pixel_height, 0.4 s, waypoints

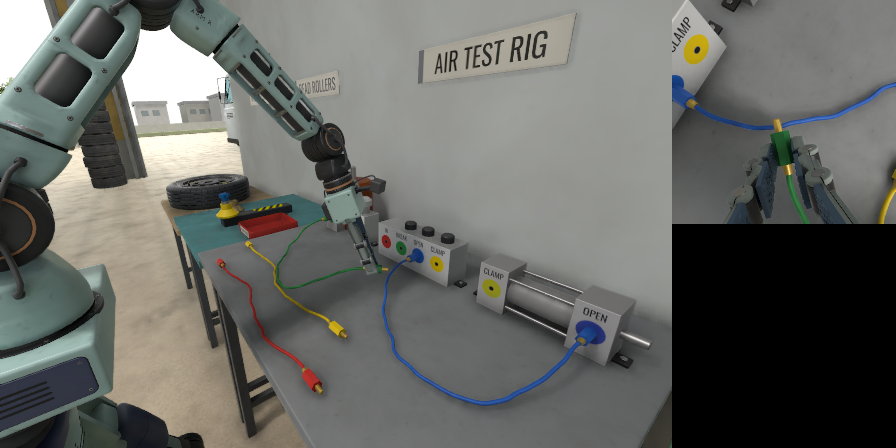R 62 322 622, 32 94 -5, -18 1 -98, 18. Base. Camera 409, -2 34 94, 100 5 0

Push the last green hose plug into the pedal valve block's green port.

R375249090500447500482 B500500500
